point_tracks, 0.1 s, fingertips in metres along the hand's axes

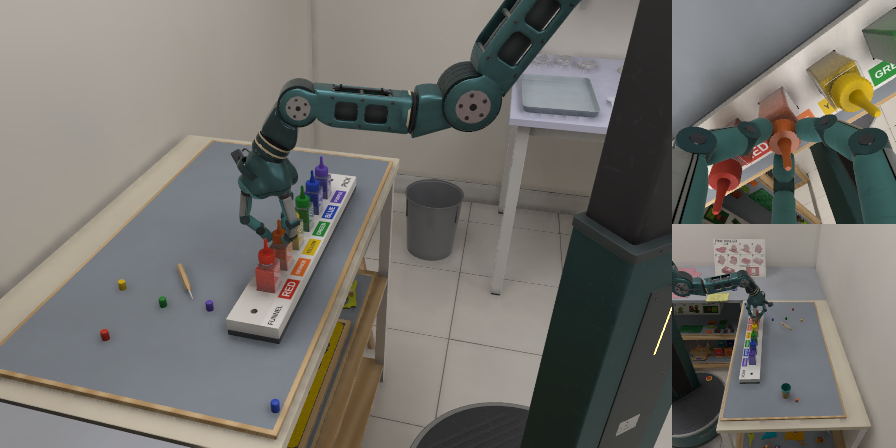R -101 14 1081, 12 83 55, 98 -19 8, 23, tips 0 -20 152, 17 10 152, -17 10 152. Base. Camera 706, -1 -84 -54
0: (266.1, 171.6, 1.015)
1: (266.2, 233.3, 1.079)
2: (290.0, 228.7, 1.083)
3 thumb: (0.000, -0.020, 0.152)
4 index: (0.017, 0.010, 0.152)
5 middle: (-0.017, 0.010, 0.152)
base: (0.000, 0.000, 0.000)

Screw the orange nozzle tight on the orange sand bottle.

0: (266.1, 171.7, 1.015)
1: (270.4, 232.5, 1.080)
2: (285.9, 229.6, 1.082)
3 thumb: (0.000, -0.010, 0.148)
4 index: (0.007, 0.001, 0.146)
5 middle: (-0.007, 0.001, 0.146)
